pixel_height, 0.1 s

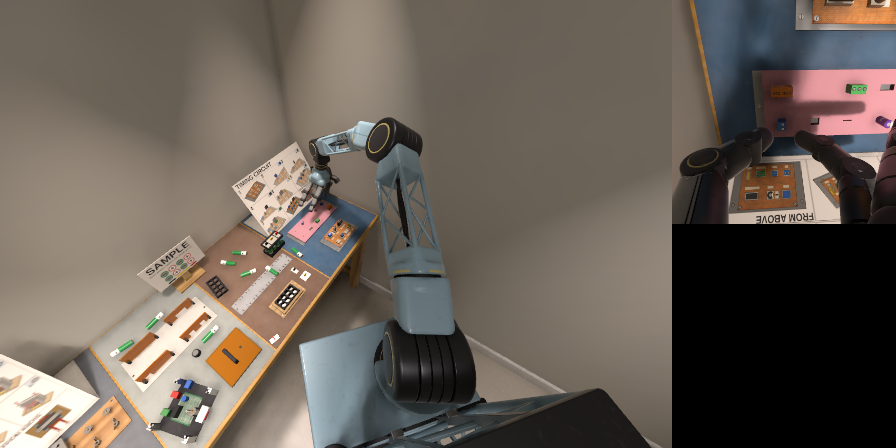R -73 846 899, -3 100 -5, -60 -5 -80, 24, tips 0 -25 176, 30 122 159, 0 22 178, -30 124 157. Base. Camera 924, 0 77 64, 100 0 0

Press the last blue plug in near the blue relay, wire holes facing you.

R321197063501494500501t500500500i500503497m500500500r500500500
